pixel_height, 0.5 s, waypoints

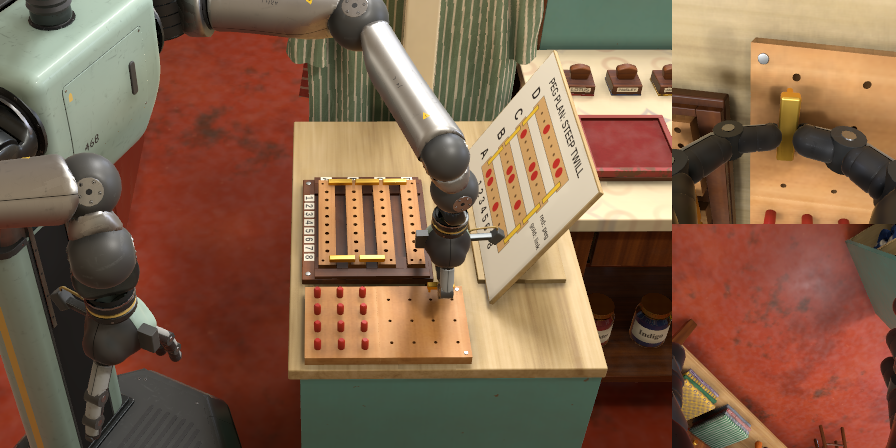R -254 1018 811, 0 100 0, 44 0 90, 126, tips 0 -75 145, 23 74 147, 0 74 147, -23 74 147. L 198 1264 1236, 0 100 7, 2 7 -100, 6, tips 0 15 129, 23 -94 136, 0 -9 131, -23 -94 137. Base. Camera 1300, 1 67 74, 100 -1 0

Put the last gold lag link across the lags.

R127383282500500500500t500500500i500500500m500500500r500500500 L405249043500500500494t500498498i500506504m500504497r500504503 B500500500
